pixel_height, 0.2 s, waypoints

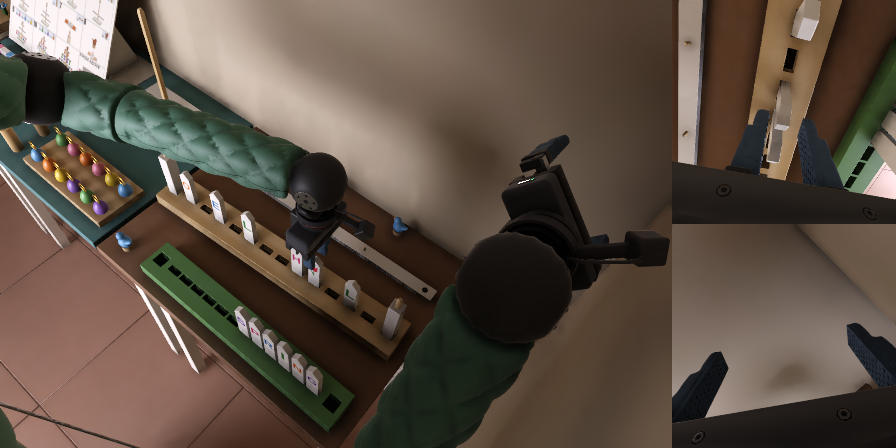R 286 420 345, 60 32 73, 46 61 -65, 110. L 4 789 485, 0 100 0, -59 0 -81, 28. Camera 919, 4 82 58, 100 -5 0

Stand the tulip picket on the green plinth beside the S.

R576194498500500500500 L315262103500500500500
